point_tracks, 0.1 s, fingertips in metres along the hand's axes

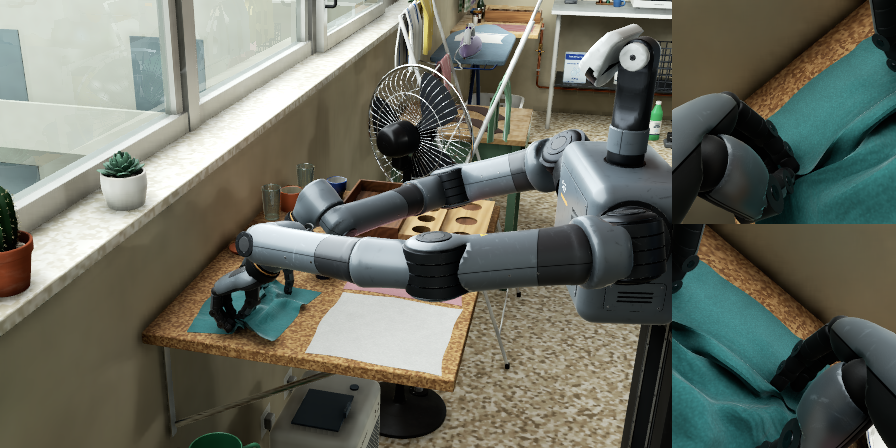R -143 129 1698, -2 93 37, -98 -10 19, 53, tips 16 4 123, 25 66 125, 6 80 124, -14 63 121. L -187 185 1566, -1 91 43, 95 14 -29, 0, tips 18 -49 117, 25 -58 124, 6 -58 123, -13 -55 121. Base. Camera 794, 0 -92 -39
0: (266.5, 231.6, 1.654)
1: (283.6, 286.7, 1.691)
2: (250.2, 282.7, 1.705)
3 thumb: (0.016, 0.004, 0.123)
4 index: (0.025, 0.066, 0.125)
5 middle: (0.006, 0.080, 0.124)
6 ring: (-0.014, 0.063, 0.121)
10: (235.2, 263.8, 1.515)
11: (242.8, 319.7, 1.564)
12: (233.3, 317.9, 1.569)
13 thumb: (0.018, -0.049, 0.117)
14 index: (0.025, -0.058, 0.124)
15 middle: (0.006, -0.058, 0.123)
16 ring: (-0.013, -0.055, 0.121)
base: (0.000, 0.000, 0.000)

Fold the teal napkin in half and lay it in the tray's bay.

0: (266.2, 234.4, 1.657)
1: (279.8, 288.9, 1.695)
2: (254.3, 286.0, 1.706)
3 thumb: (0.017, 0.006, 0.123)
4 index: (0.025, 0.062, 0.124)
5 middle: (0.006, 0.075, 0.124)
6 ring: (-0.013, 0.057, 0.121)
10: (234.7, 266.7, 1.518)
11: (242.6, 322.7, 1.565)
12: (233.1, 320.9, 1.571)
13 thumb: (0.020, -0.063, 0.111)
14 index: (0.024, -0.041, 0.117)
15 middle: (0.006, -0.050, 0.120)
16 ring: (-0.013, -0.054, 0.121)
